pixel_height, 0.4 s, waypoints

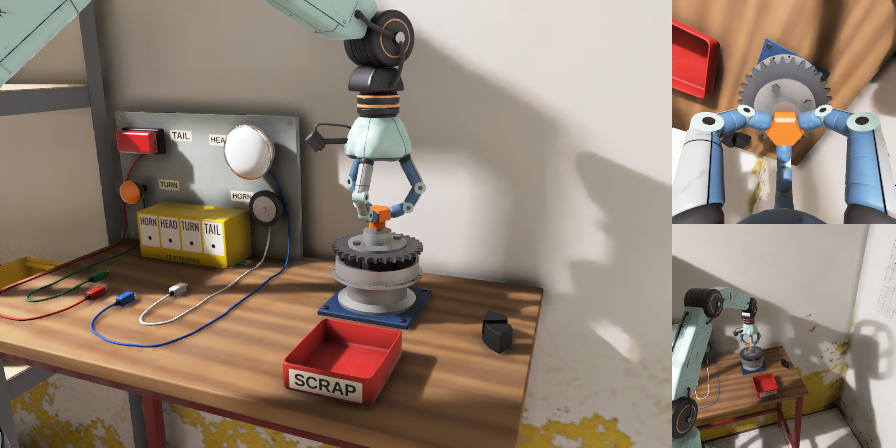R 59 225 813, 0 100 0, 45 0 89, 30, tips 0 -22 133, 20 12 132, -20 12 132. Camera 365, 0 28 96, 100 1 0

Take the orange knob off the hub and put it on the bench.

R376213144500390500485t500519486i476486480m523486481
